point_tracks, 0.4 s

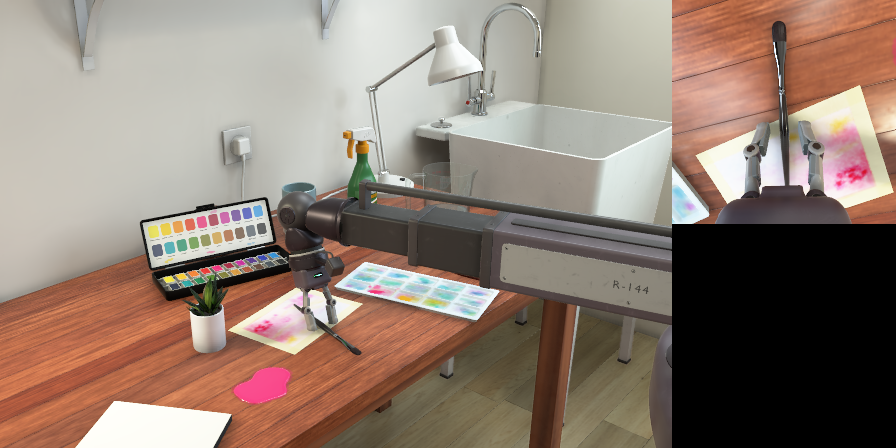R -25 170 1227, 21 98 7, -82 21 -53, 32. Camera 613, -2 -93 -36
0: (306.4, 253.6, 1.219)
1: (333.1, 316.0, 1.241)
2: (308.6, 324.5, 1.214)

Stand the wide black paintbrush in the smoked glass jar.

0: (306.4, 253.6, 1.219)
1: (327.7, 317.9, 1.235)
2: (314.2, 322.6, 1.220)
